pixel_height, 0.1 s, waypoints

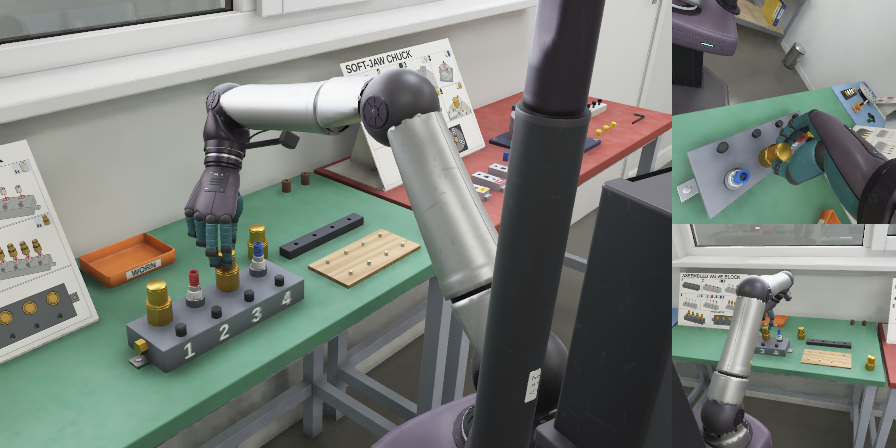R -161 544 977, 1 100 0, -14 0 -99, 22, tips 14 28 124, 24 65 125, 6 65 125, -10 40 65, -21 39 58. Base. Camera 644, 1 44 90, 100 -2 0

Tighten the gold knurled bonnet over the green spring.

R225254100500561501486t502510498i500496499m500494498r500500497l501500497 B500500499
